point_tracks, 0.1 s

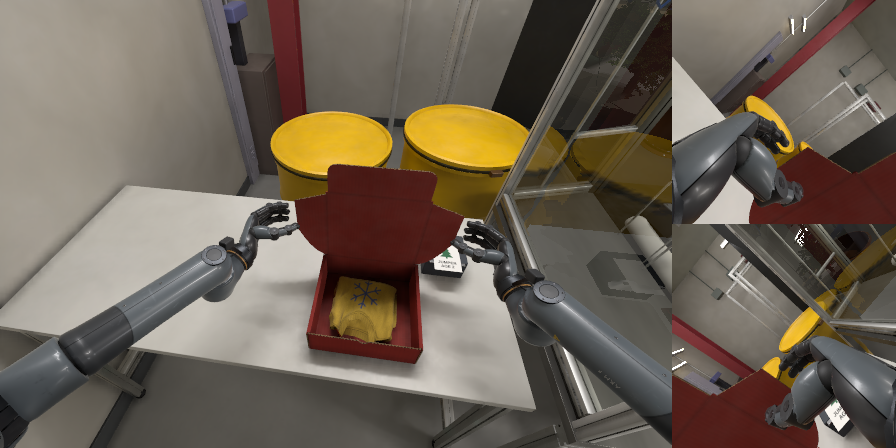R 300 29 689, -73 -44 53, 69 -48 55, 55, tips 17 12 124, 27 83 125, 6 83 125, -16 82 121. L -118 -15 733, 90 -28 34, 44 61 -66, 55, tips 17 -11 124, 27 -82 125, 6 -83 125, -16 -82 121. Base. Head 7 46. Camera 768, 0 -70 -72
0: (518.5, 261.8, 0.626)
1: (456.7, 243.7, 0.669)
2: (471.2, 227.6, 0.710)
3: (0.017, 0.012, 0.124)
4: (0.027, 0.083, 0.125)
5: (0.006, 0.083, 0.125)
6: (-0.016, 0.082, 0.121)
10: (238.1, 231.1, 0.692)
11: (292.3, 226.3, 0.708)
12: (282.2, 208.1, 0.757)
13: (0.017, -0.011, 0.124)
14: (0.027, -0.082, 0.125)
15: (0.006, -0.083, 0.125)
16: (-0.016, -0.082, 0.121)
base: (0.000, 0.000, 0.000)
head: (0.119, 0.800)

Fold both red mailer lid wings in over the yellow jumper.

0: (518.0, 259.8, 0.629)
1: (456.5, 241.9, 0.672)
2: (471.2, 225.6, 0.712)
3: (0.017, 0.011, 0.124)
4: (0.027, 0.082, 0.125)
5: (0.006, 0.082, 0.125)
6: (-0.016, 0.083, 0.121)
10: (239.2, 229.5, 0.694)
11: (293.3, 224.9, 0.711)
12: (283.2, 206.7, 0.759)
15: (0.006, -0.082, 0.125)
16: (-0.016, -0.083, 0.121)
